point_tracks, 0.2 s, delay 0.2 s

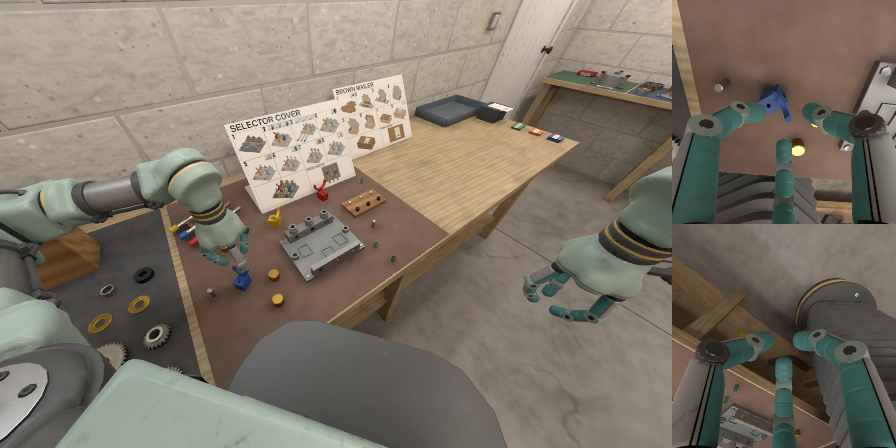R 380 134 403, 0 69 72, -69 53 -50, 23, tips 0 -20 147, 16 10 146, -16 9 146. L -243 84 547, 0 69 73, 30 -70 65, 41, tips 0 29 147, 25 -14 147, -25 -14 147. Base. Head 15 46. Camera 1377, 0 -69 -72
0: (605.0, 259.3, 0.316)
1: (549.2, 289.5, 0.413)
2: (544.2, 306.0, 0.392)
3: (0.000, -0.020, 0.147)
4: (0.016, 0.010, 0.146)
5: (-0.016, 0.009, 0.146)
10: (216.4, 224.0, 0.460)
11: (242.6, 247.8, 0.567)
12: (227.8, 267.8, 0.527)
13: (0.000, 0.029, 0.147)
14: (0.025, -0.014, 0.147)
15: (-0.025, -0.014, 0.147)
base: (0.000, 0.000, 0.000)
head: (0.263, 0.806)

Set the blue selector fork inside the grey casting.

0: (604.7, 259.1, 0.316)
1: (549.0, 289.2, 0.414)
2: (543.9, 305.8, 0.392)
3: (0.000, -0.021, 0.147)
4: (0.017, 0.009, 0.146)
5: (-0.016, 0.010, 0.146)
10: (212.5, 232.7, 0.460)
11: (238.8, 255.1, 0.567)
12: (224.7, 275.9, 0.526)
